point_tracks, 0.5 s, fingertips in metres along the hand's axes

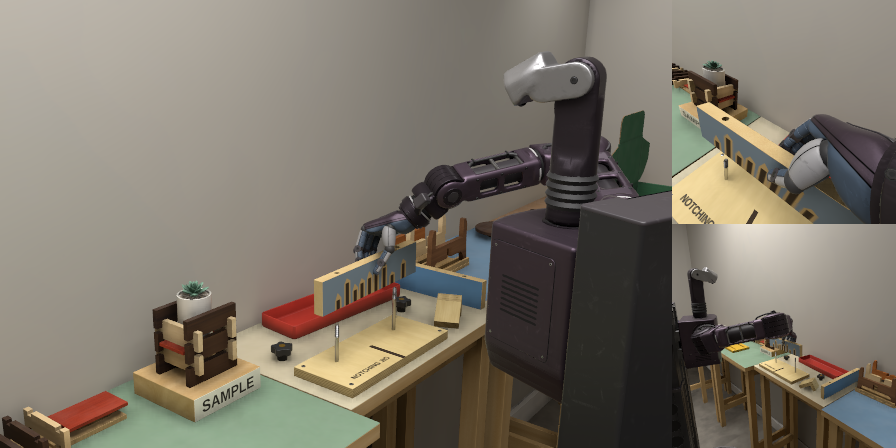R 59 78 1434, -28 96 -8, -87 -22 44, 14, tips 13 23 105, 17 50 105, 3 48 105, -11 45 103, -23 46 91. Base. Camera 641, 1 -96 -28
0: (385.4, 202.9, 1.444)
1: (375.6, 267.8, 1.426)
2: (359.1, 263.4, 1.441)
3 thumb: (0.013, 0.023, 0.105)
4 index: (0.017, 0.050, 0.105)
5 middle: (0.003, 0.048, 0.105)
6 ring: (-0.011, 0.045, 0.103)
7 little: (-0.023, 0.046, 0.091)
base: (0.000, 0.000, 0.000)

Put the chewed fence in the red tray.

0: (379.1, 201.5, 1.482)
1: (365.8, 263.7, 1.467)
2: (356.5, 261.1, 1.476)
3 thumb: (0.012, 0.042, 0.099)
4 index: (0.018, 0.039, 0.101)
5 middle: (0.003, 0.044, 0.103)
6 ring: (-0.010, 0.041, 0.101)
base: (0.000, 0.000, -0.001)
